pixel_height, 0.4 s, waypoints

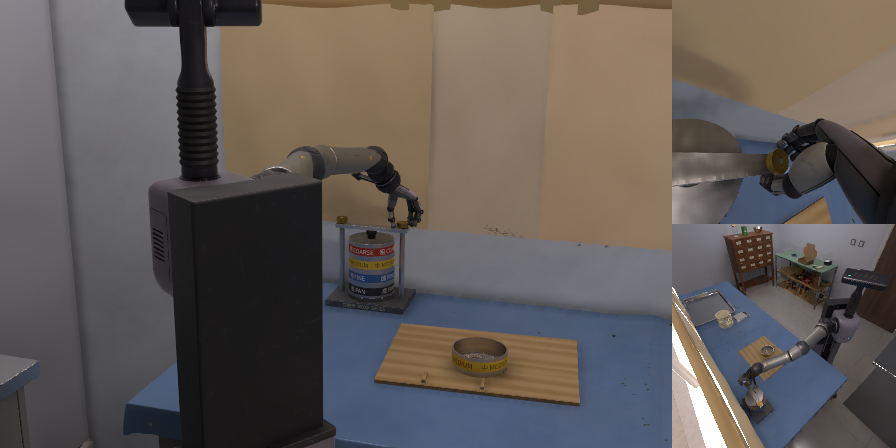R 169 575 2067, 0 100 -1, 87 1 50, 37, tips 13 14 104, 18 64 106, 3 64 105, -10 64 102. Base. Camera 800, 0 27 96, 100 0 0

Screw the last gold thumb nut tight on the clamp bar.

R401222225501447500499t500501500i500500500m500500500r500499500 B500500500
